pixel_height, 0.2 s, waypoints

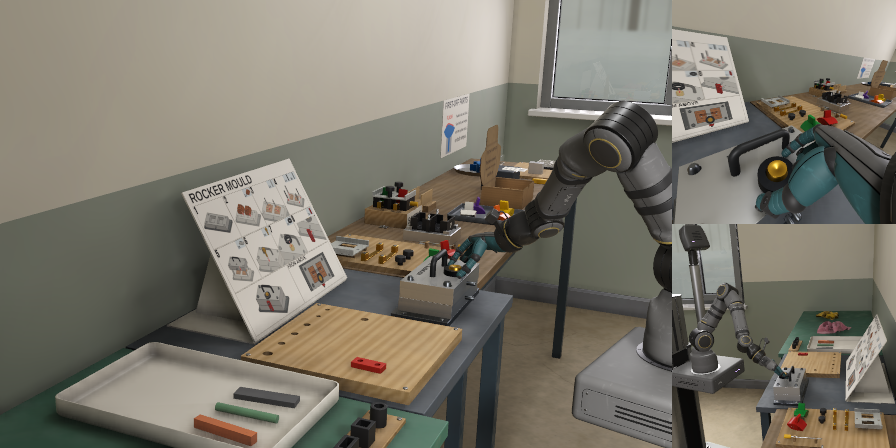R 257 493 1587, -65 75 -8, -14 -2 99, 36, tips 13 6 105, 13 72 105, 5 37 60. Base. Camera 557, 1 25 97, 100 -2 0

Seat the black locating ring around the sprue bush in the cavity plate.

R458265068500500500501t500500500i500500500m500499503 B500500500
